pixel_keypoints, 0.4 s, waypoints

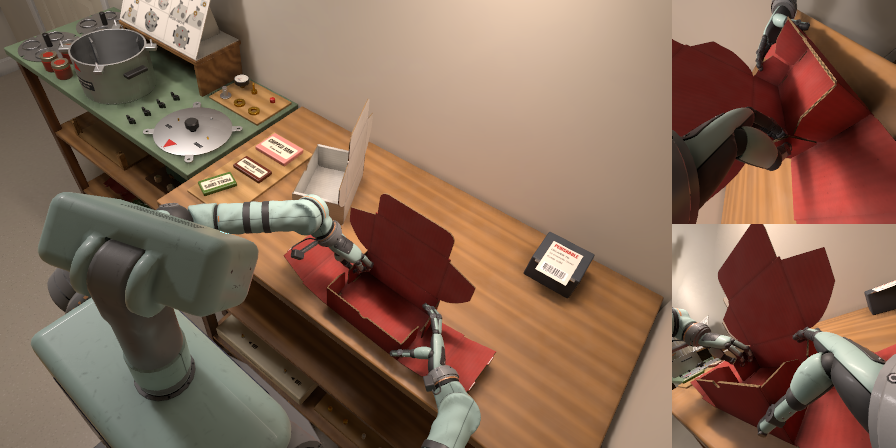R 151 234 1065, -77 -29 57, 57 -70 42, 81, tips 3 -14 101, 21 110 89, 12 114 89. L 34 105 1187, 6 50 87, -93 -29 23, 7, tips 14 -44 98, 17 -54 103, 3 -73 105. Base. Camera 1005, 4 -67 -75

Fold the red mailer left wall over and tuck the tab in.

R617695505556686503579632504t499502500i497500500m495500500 L511524493507556495519563493t500503500i500497500m500496500 B500500500
